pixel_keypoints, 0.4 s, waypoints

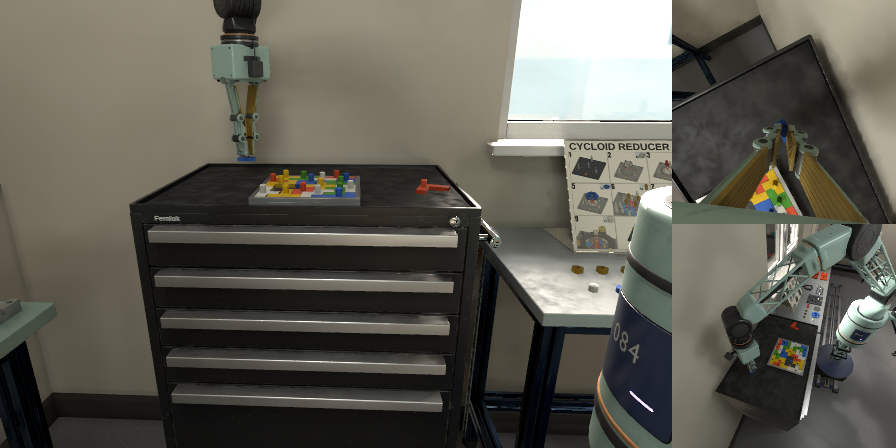R -232 -200 1107, -1 95 32, 60 -25 76, 11. Base. Camera 232, 0 -95 -31

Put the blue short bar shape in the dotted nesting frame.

R435311382434392388440391382 B500500500
